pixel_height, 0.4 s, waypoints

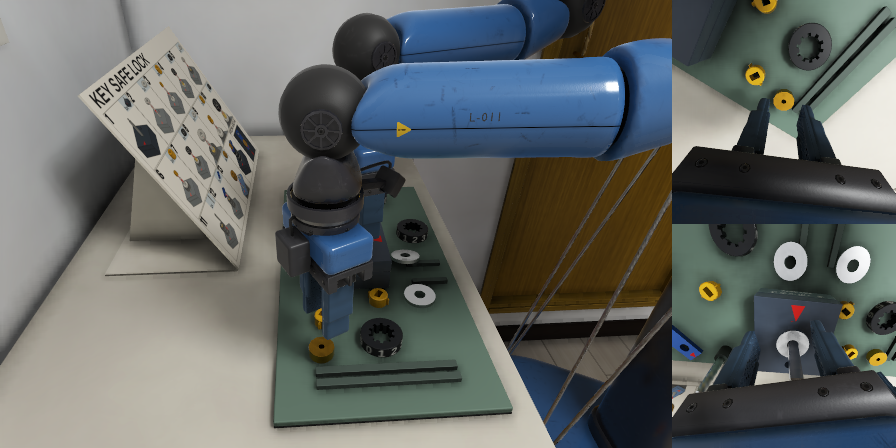R 36 337 523, 0 100 0, 35 0 -94, 60. L -8 349 351, 0 100 0, 51 0 -86, 34. Base. Camera 426, 1 55 83, 100 -1 0

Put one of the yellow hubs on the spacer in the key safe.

R410209061500556500500 L323298056500500500500 B500500500
